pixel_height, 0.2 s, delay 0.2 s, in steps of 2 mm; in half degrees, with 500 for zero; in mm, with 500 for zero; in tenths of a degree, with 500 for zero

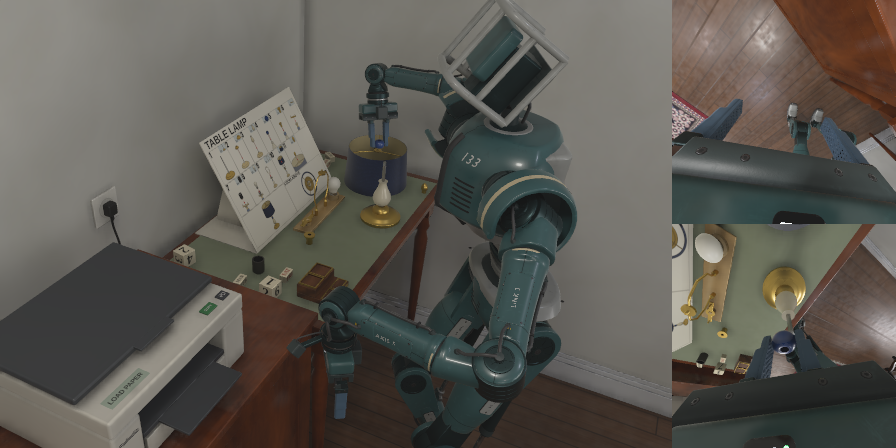R 167 915 1919, 8 95 -29, 96 0 27, 31. L 37 1005 974, 0 100 -1, -13 1 99, 110. Base. Camera 1885, 2 54 84, 100 -4 0

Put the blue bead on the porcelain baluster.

R380146480499493499497 L335388440 B500500500
